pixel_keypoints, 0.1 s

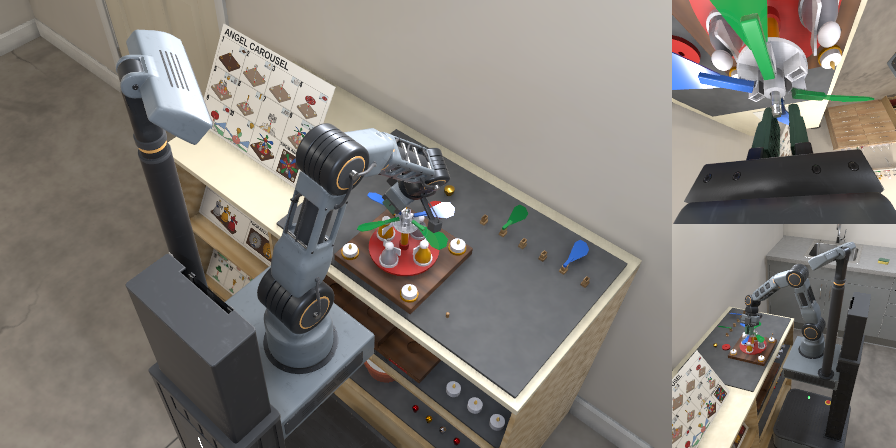R 134 -49 1675, -32 34 88, -69 55 -47, 15. Base. Camera 1421, -2 -65 -76

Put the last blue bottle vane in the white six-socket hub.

R580426490565451492553466490 B500500500
